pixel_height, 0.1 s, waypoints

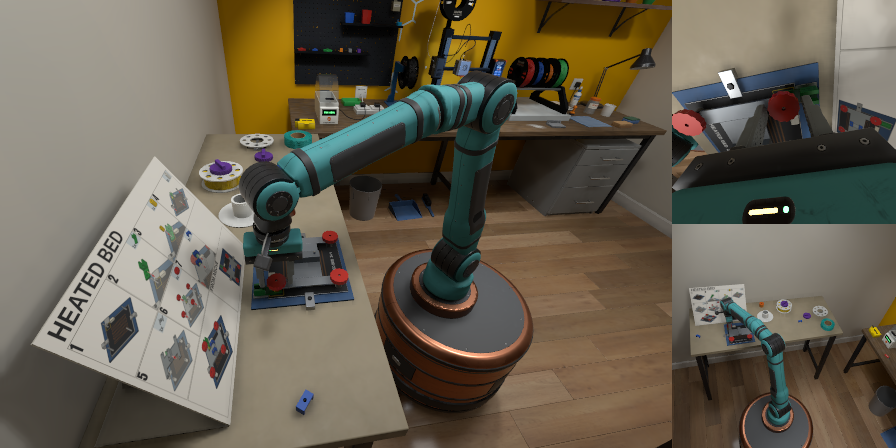R -100 515 466, 0 100 0, -98 0 -20, 49. Camera 563, 4 61 79, 100 -6 0

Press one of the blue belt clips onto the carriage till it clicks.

R275277050500499499501
